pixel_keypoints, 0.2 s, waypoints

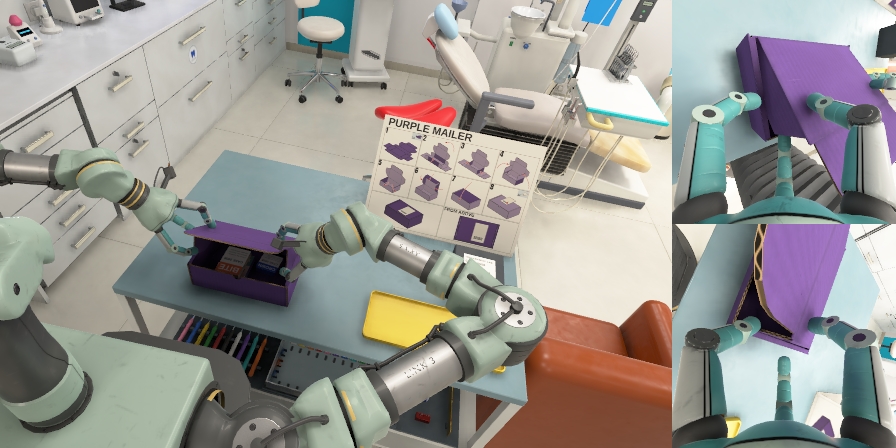R -97 68 907, -55 26 80, 31 -83 47, 60, tips 0 -38 146, 33 20 147, -33 19 147. L -309 22 929, 53 49 69, 80 -56 -22, 60, tips 0 38 147, 33 -19 147, -34 -19 147. Base. Camera 809, 9 -72 -69

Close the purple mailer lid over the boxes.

R480520499453569505460524500t500501500i497498499m500500500 L321468497374504503347523502t500498499i500500500m500500500 B500500500
